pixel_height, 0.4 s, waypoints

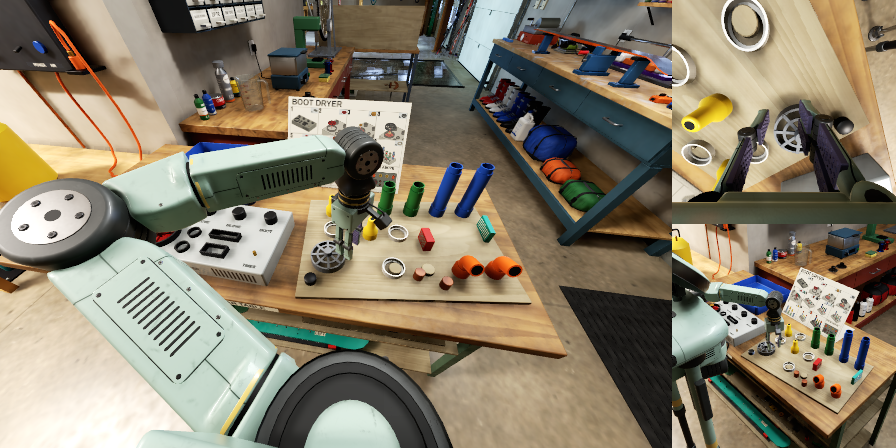R 36 435 350, 0 100 0, -62 0 -78, 38. Base. Camera 518, 0 72 69, 100 0 0

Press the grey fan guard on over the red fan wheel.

R346242086500497500500 B500500500
